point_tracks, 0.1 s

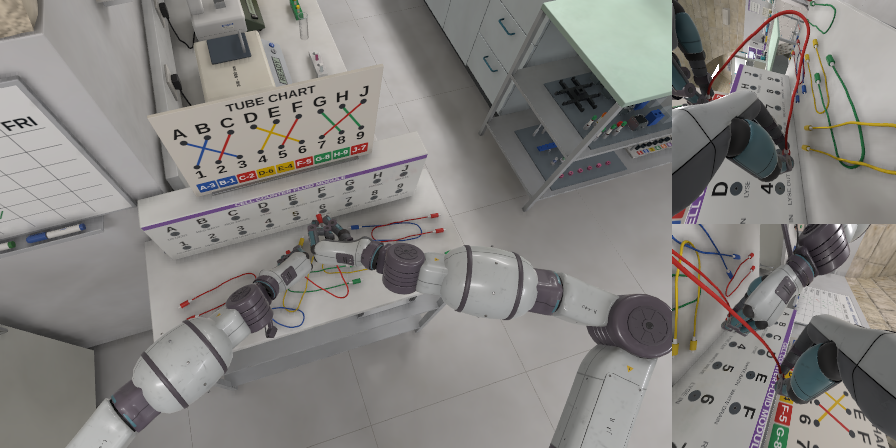R -35 0 982, -30 -63 72, -95 26 -18, 0, tips 21 44 153, 24 73 155, 9 55 81. L -128 91 1102, -21 -26 94, -87 49 -6, 0, tips 22 -43 153, 25 -72 155, 9 -55 79. Base. Camera 2002, 0 -44 -90
0: (335.5, 256.0, 0.895)
1: (324.6, 221.8, 0.983)
2: (316.9, 223.9, 0.980)
3: (0.021, 0.044, 0.153)
4: (0.024, 0.073, 0.155)
5: (0.009, 0.055, 0.081)
10: (293.9, 271.9, 0.989)
11: (285.7, 257.5, 1.102)
12: (292.1, 253.9, 1.103)
13: (0.022, -0.043, 0.153)
14: (0.025, -0.072, 0.155)
15: (0.009, -0.055, 0.079)
base: (0.000, 0.000, 0.000)

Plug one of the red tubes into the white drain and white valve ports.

0: (342.5, 255.2, 0.939)
1: (332.1, 225.6, 1.034)
2: (324.7, 227.6, 1.030)
3: (0.022, 0.050, 0.152)
4: (0.025, 0.066, 0.154)
10: (306.1, 275.0, 1.019)
11: (295.9, 253.3, 1.123)
12: (302.5, 250.7, 1.125)
13: (0.023, -0.052, 0.151)
14: (0.026, -0.062, 0.152)
